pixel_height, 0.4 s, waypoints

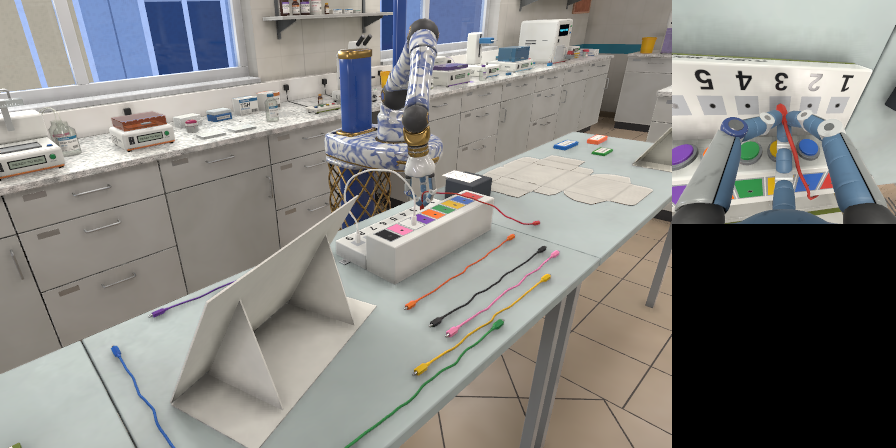R 241 505 1222, 13 99 4, 96 -13 25, 4, tips 0 -11 147, 8 6 147, -7 4 147. Base. Camera 593, -2 42 91, 100 4 0

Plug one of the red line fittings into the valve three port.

R422200085500500500496t500503500i499498500m503498499
